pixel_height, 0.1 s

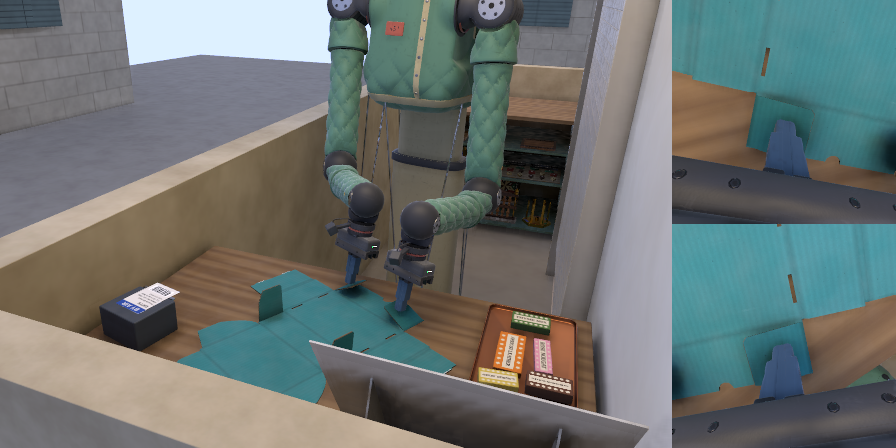R 50 670 1234, -16 98 -13, -66 -1 75, 0. L 164 669 1105, -16 98 -14, -66 0 75, 0. Base. Camera 709, 1 39 92, 100 -2 0

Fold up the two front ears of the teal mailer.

R351284021500500500500 L397309023500500500500 B500500500
